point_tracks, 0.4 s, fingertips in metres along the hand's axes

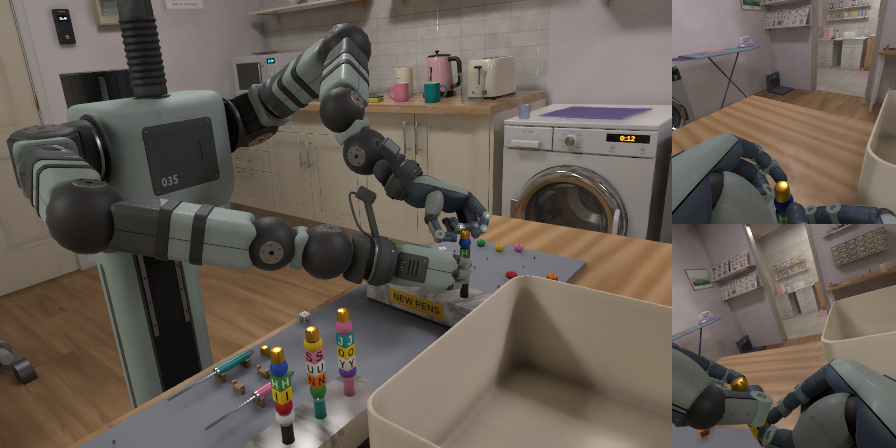R 178 56 730, 68 9 72, 70 17 -69, 0, tips 12 28 104, 14 44 105, 5 38 54, -8 36 48. L 181 24 725, 23 88 -42, -97 15 -21, 12, tips 14 -22 90, 15 -57 92, 5 -36 62, -8 -34 55. Base. Camera 410, -8 -94 -32
0: (411.9, 259.4, 0.643)
1: (455.0, 261.3, 0.736)
2: (467.4, 264.5, 0.723)
3 thumb: (0.012, 0.028, 0.104)
4 index: (0.014, 0.044, 0.105)
5 middle: (0.005, 0.038, 0.054)
6 ring: (-0.008, 0.036, 0.048)
10: (437.7, 168.8, 0.775)
11: (454.1, 242.3, 0.722)
12: (474.9, 238.7, 0.728)
13 thumb: (0.014, -0.022, 0.090)
14 index: (0.015, -0.057, 0.092)
15 middle: (0.005, -0.036, 0.062)
16 ring: (-0.008, -0.034, 0.055)
base: (0.000, 0.000, 0.000)

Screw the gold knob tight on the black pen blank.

0: (412.7, 258.9, 0.645)
1: (455.2, 260.9, 0.739)
2: (467.6, 264.0, 0.725)
3 thumb: (0.015, 0.039, 0.101)
4 index: (0.017, 0.031, 0.099)
5 middle: (0.005, 0.037, 0.055)
6 ring: (-0.008, 0.036, 0.049)
10: (439.1, 168.3, 0.778)
11: (455.4, 241.4, 0.725)
12: (476.3, 237.8, 0.731)
